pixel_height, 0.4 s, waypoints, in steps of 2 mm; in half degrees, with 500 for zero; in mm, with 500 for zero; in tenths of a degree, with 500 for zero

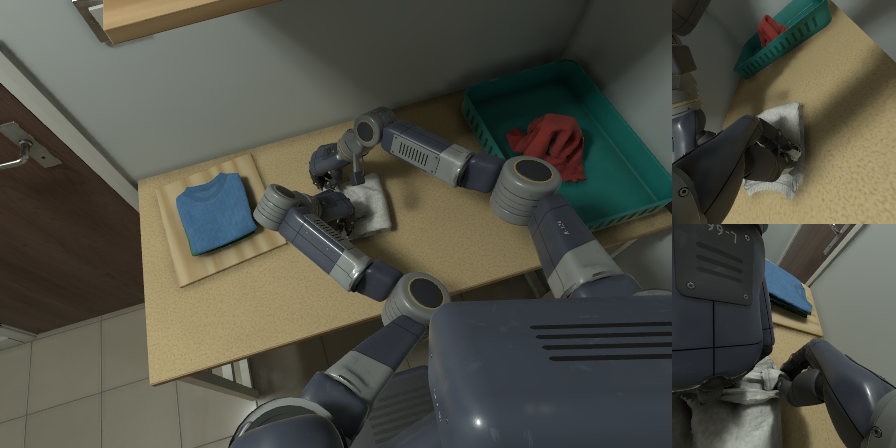R -91 845 545, 0 100 0, -99 0 13, 0, tips 17 47 121, 19 61 127, 4 51 124, -12 49 122, -28 51 110. L -65 844 426, 0 100 0, -80 0 -60, 0, tips 15 -49 121, 26 -56 126, 3 -54 124, -13 -49 122, -27 -51 109. Base. Camera 1687, -8 88 46, 100 9 0

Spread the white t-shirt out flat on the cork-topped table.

R334183421500500500500t501525486i501474490m500494497r500500500l500500500 L345226421500500500500t505476486i493522490m502509496r500500500l500500500 B500500500
